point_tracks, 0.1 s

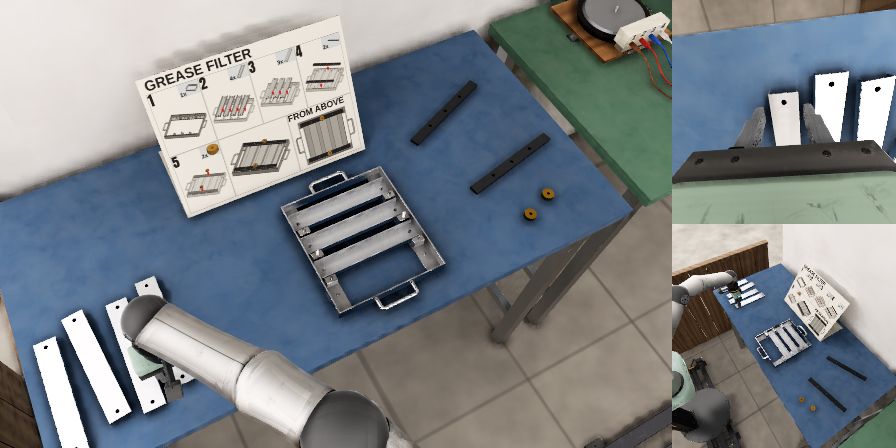R -279 256 1087, -3 51 86, -89 38 -25, 48. Base. Camera 1113, 3 -51 -86
0: (162.8, 344.6, 0.983)
1: (195.7, 359.2, 1.095)
2: (158.8, 375.9, 1.078)
base: (0.000, 0.000, 0.000)

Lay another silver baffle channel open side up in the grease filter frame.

0: (163.2, 345.1, 0.985)
1: (195.9, 359.5, 1.097)
2: (159.1, 376.4, 1.080)
